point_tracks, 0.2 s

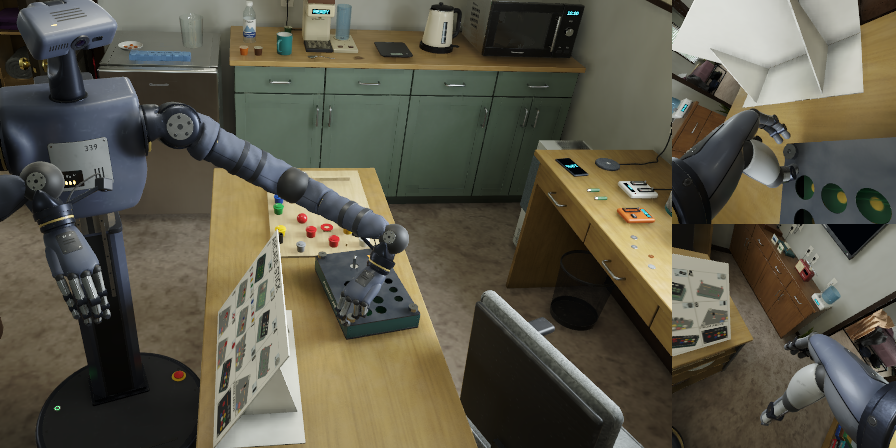R -451 133 1151, -7 83 55, 63 46 -62, 96, tips 15 -12 123, 21 106 124, 4 106 125, -13 107 122, -28 104 102. L 42 227 1572, -7 83 56, 71 -35 61, 41, tips 15 -19 124, 24 -74 125, 7 -74 125, -10 -41 66, -21 -39 60. Base. Camera 1130, 7 -83 -55
0: (78.7, 242.1, 1.085)
1: (77.2, 279.0, 1.187)
2: (101.8, 312.8, 1.115)
3: (0.015, -0.012, 0.123)
4: (0.021, 0.106, 0.124)
5: (0.004, 0.106, 0.125)
6: (-0.013, 0.107, 0.122)
7: (-0.028, 0.104, 0.102)
10: (356.0, 276.4, 1.505)
11: (360.3, 308.5, 1.590)
12: (343.4, 319.2, 1.553)
13: (0.015, -0.019, 0.124)
14: (0.024, -0.074, 0.125)
15: (0.007, -0.074, 0.125)
16: (-0.010, -0.041, 0.066)
17: (-0.021, -0.039, 0.060)
base: (0.000, 0.000, 0.000)

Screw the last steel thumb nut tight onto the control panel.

0: (78.5, 241.9, 1.085)
1: (77.0, 278.9, 1.187)
2: (101.6, 312.7, 1.115)
10: (356.2, 275.9, 1.505)
11: (356.1, 306.1, 1.596)
12: (347.8, 320.8, 1.549)
15: (0.007, -0.075, 0.125)
